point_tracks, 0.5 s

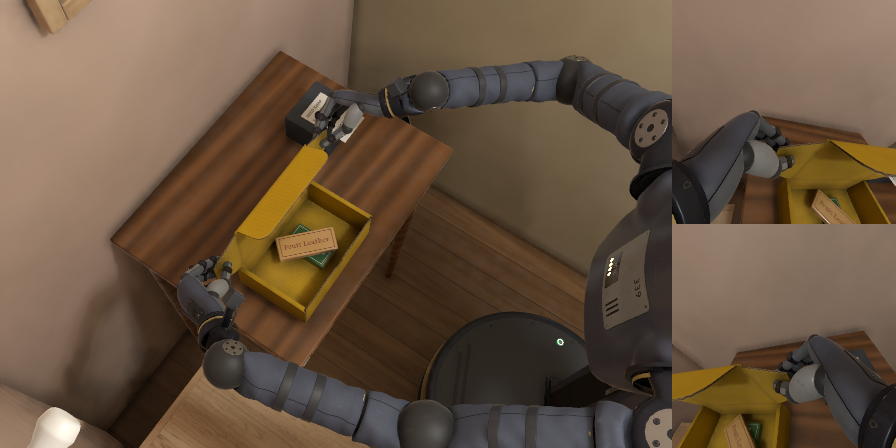R -29 -166 1267, -62 74 26, -69 -67 27, 1, tips 15 35 125, 21 52 126, 4 52 126, -13 55 122, -28 58 109. L -203 72 1153, 27 -46 85, 93 34 -11, 1, tips 15 -36 125, 21 -52 126, 4 -54 126, -13 -57 122, -28 -54 110. Base. Camera 1264, 3 -42 -91
0: (359.1, 86.5, 1.235)
1: (323.9, 139.9, 1.264)
2: (316.2, 132.8, 1.270)
3: (0.015, 0.035, 0.125)
4: (0.021, 0.052, 0.126)
5: (0.004, 0.052, 0.126)
6: (-0.013, 0.055, 0.122)
7: (-0.028, 0.058, 0.109)
10: (187.2, 302.6, 1.051)
11: (224.5, 266.3, 1.151)
12: (213.2, 262.0, 1.154)
13: (0.015, -0.036, 0.125)
14: (0.021, -0.052, 0.126)
15: (0.004, -0.054, 0.126)
16: (-0.013, -0.057, 0.122)
17: (-0.028, -0.054, 0.110)
base: (0.000, 0.000, 0.000)

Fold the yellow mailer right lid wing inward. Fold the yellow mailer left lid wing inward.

0: (368.3, 95.4, 1.228)
1: (326.8, 143.7, 1.262)
2: (320.8, 136.2, 1.268)
3: (0.016, 0.049, 0.120)
4: (0.020, 0.046, 0.122)
5: (0.004, 0.050, 0.123)
6: (-0.012, 0.052, 0.121)
7: (-0.028, 0.050, 0.109)
10: (201.7, 308.1, 1.049)
11: (229.0, 267.9, 1.152)
12: (217.9, 265.6, 1.153)
13: (0.017, -0.054, 0.119)
14: (0.020, -0.043, 0.123)
15: (0.005, -0.051, 0.123)
16: (-0.012, -0.050, 0.121)
17: (-0.028, -0.050, 0.110)
